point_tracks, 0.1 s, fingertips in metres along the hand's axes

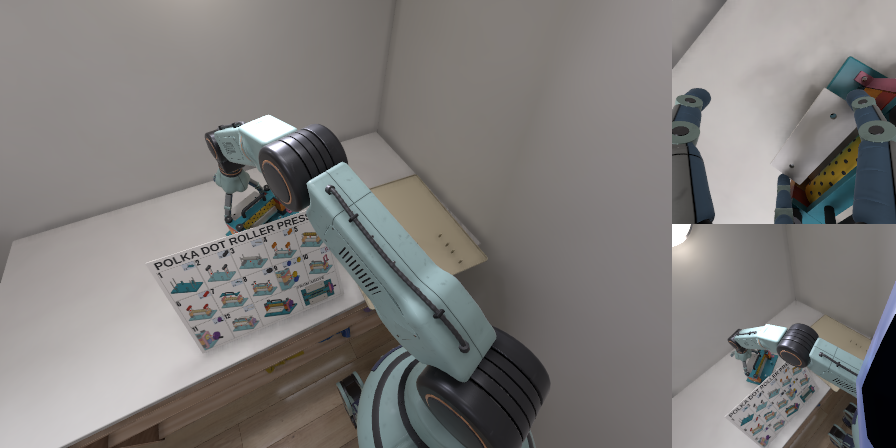R -325 -87 847, -24 43 87, 76 64 -11, 142, tips 0 -91 141, 73 40 146, -71 40 148. Base. Head -26 54. Camera 732, 0 -58 -81
0: (231.4, 174.6, 0.742)
1: (217.9, 181.1, 0.856)
2: (253.5, 212.2, 0.838)
3 thumb: (0.000, -0.091, 0.141)
4 index: (0.073, 0.040, 0.146)
5 middle: (-0.071, 0.040, 0.148)
base: (0.000, 0.000, 0.000)
head: (-0.452, 0.948)

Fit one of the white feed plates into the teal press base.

0: (232.4, 177.2, 0.749)
1: (219.1, 183.2, 0.863)
2: (254.0, 213.7, 0.846)
3 thumb: (0.000, -0.091, 0.142)
4 index: (0.070, 0.040, 0.148)
5 middle: (-0.066, 0.039, 0.150)
